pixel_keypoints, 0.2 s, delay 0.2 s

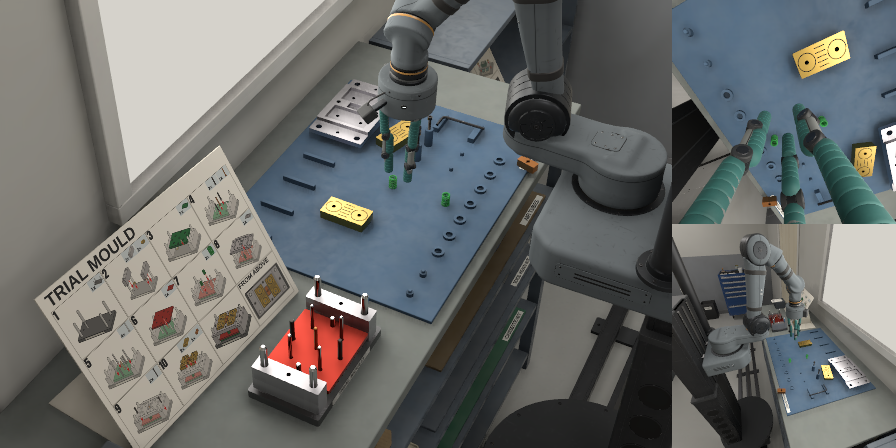R 120 -104 1890, -1 74 68, -99 -12 12, 33. Base. Camera 1331, -1 -74 -67

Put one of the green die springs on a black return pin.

R597331519607413518579406520
